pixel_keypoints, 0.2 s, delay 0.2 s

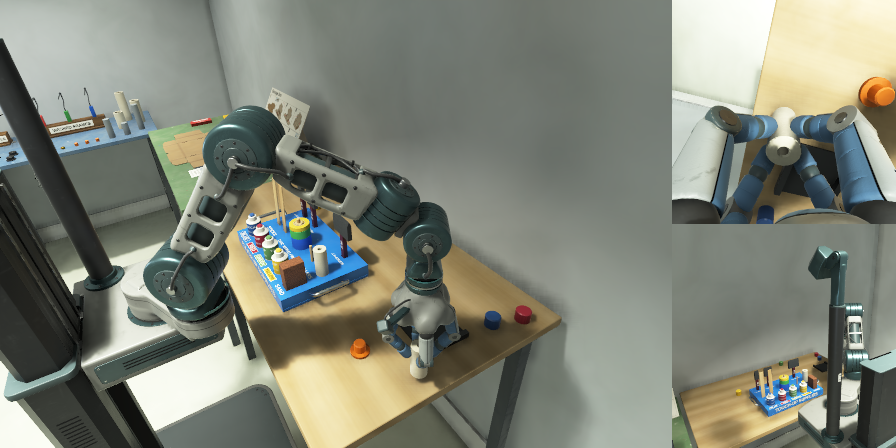R 154 232 734, 8 84 53, 3 -54 84, 25, tips 0 -22 157, 22 0 156, 0 22 157, -22 0 157. Base. Camera 676, -8 -84 -53

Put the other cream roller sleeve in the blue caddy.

R585601484584684494581665478t500511495i484500493m500483492r517500492 B500500500
